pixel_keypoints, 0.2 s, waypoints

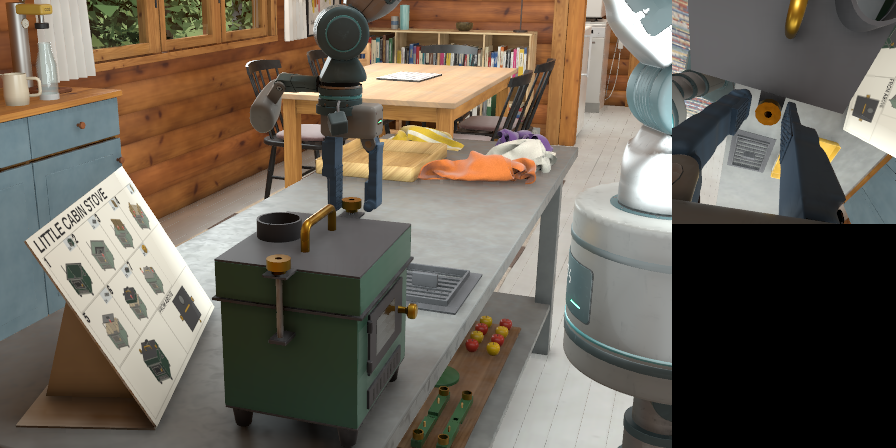R 6 -33 1260, 0 96 29, -94 -10 32, 41. Base. Camera 590, 0 -96 -29

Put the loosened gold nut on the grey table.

R507345504521469496492458512 B500500500
